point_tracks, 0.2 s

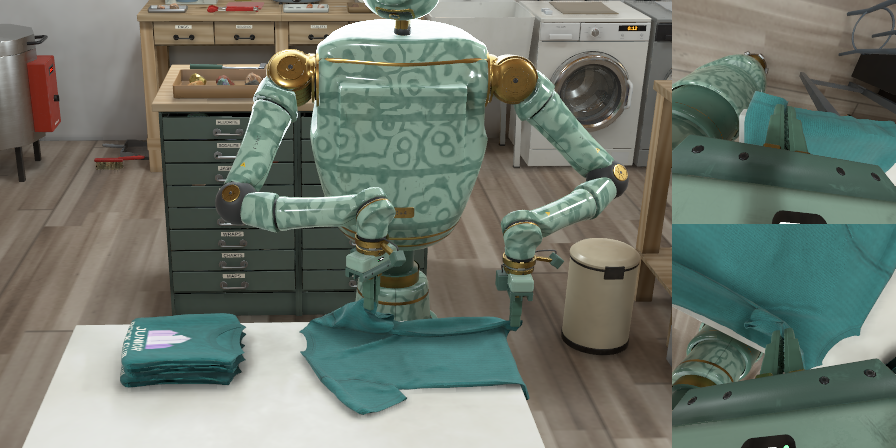R 73 163 2006, 0 92 39, -66 29 -69, 4. L 387 207 2085, 1 92 39, -1 39 -92, 3. Base. Camera 1803, 1 -92 -38
0: (370.8, 248.9, 1.960)
1: (373.6, 299.5, 2.015)
2: (366.3, 303.4, 1.998)
10: (517.6, 268.5, 2.039)
11: (514.7, 321.1, 2.075)
12: (513.0, 316.1, 2.096)
base: (0.000, 0.000, 0.000)

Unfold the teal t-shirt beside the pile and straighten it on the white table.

0: (370.6, 241.7, 1.963)
1: (372.6, 292.3, 2.018)
2: (366.8, 296.0, 2.003)
10: (517.6, 268.5, 2.039)
11: (514.6, 320.8, 2.076)
12: (513.1, 316.4, 2.095)
